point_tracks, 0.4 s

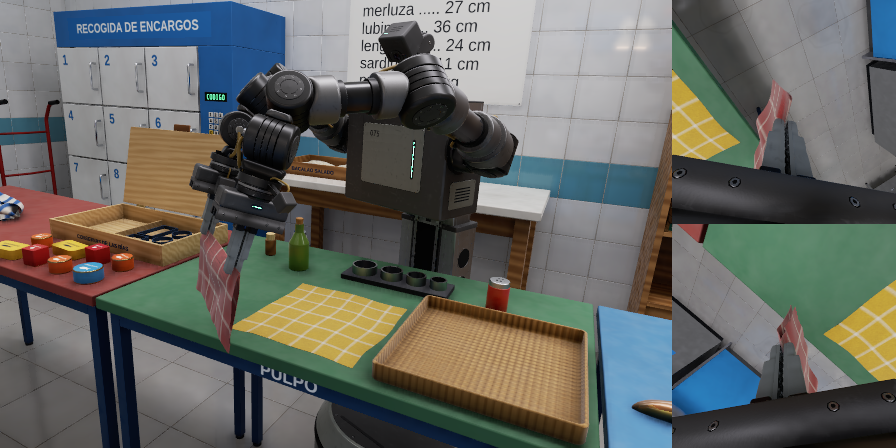R -260 9 952, -32 94 12, 85 22 48, 2. L -166 68 757, -32 94 12, -85 -23 -47, 2. Base. Camera 466, 4 -96 -26
0: (223.7, 171.0, 0.938)
1: (201.4, 226.2, 0.947)
2: (212.0, 228.6, 0.958)
10: (254.2, 194.7, 0.743)
11: (225.6, 263.9, 0.752)
12: (238.6, 266.4, 0.762)
base: (0.000, 0.000, 0.000)

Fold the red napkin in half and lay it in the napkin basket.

0: (224.4, 171.3, 0.936)
1: (202.4, 226.7, 0.946)
2: (212.0, 228.8, 0.956)
10: (255.7, 194.8, 0.741)
11: (227.4, 264.1, 0.751)
12: (239.2, 266.4, 0.761)
base: (0.000, 0.000, 0.205)
